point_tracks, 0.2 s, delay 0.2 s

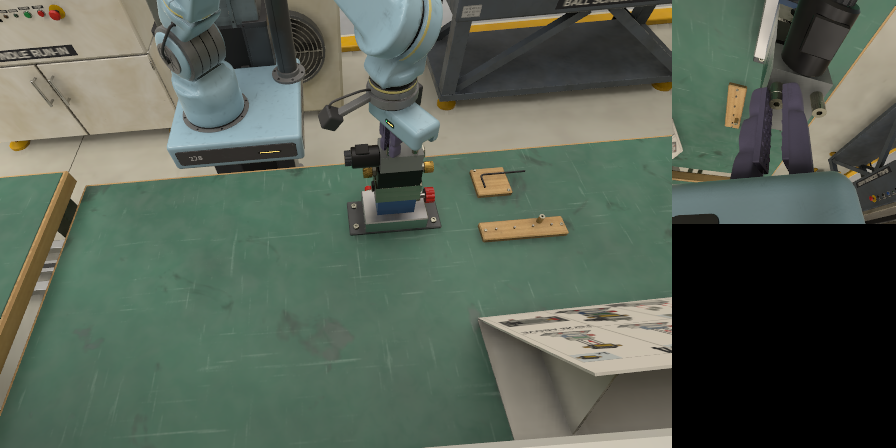R 82 -125 608, 6 56 83, -56 -66 49, 9. Base. Camera 654, -5 -56 -83
0: (392.2, 75.0, 0.509)
1: (393.6, 147.8, 0.601)
2: (381.8, 137.2, 0.615)
base: (0.000, 0.000, 0.000)

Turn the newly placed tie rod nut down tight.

0: (394.4, 74.9, 0.509)
1: (389.3, 146.8, 0.603)
2: (389.8, 137.5, 0.614)
